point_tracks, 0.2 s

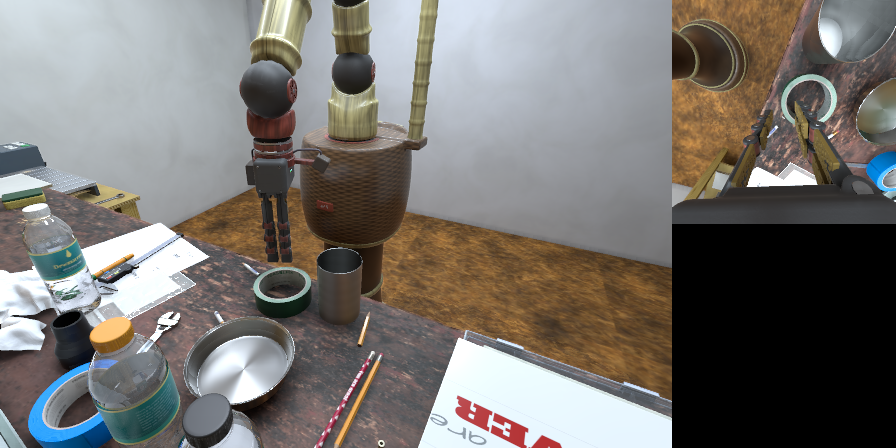R -103 41 634, 0 89 46, -4 46 -89, 36. Camera 1321, 0 -88 -47
0: (276.3, 185.7, 0.578)
1: (283.8, 237.1, 0.659)
2: (278.5, 252.4, 0.609)

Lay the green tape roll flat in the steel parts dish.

0: (277.9, 193.0, 0.583)
1: (285.2, 243.1, 0.664)
2: (280.1, 258.8, 0.614)
